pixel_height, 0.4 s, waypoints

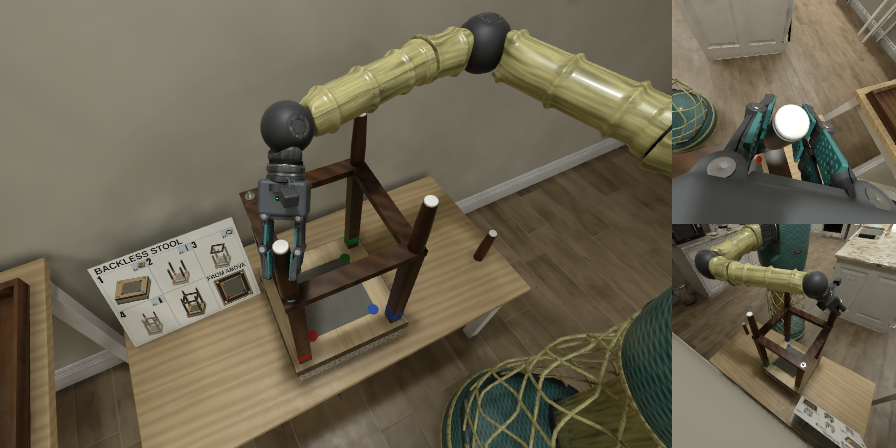R -88 552 319, -5 71 -70, -100 2 9, 32. Base. Camera 1181, 1 80 60, 100 -1 0

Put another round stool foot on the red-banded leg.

R283264627500500500468 B500500500
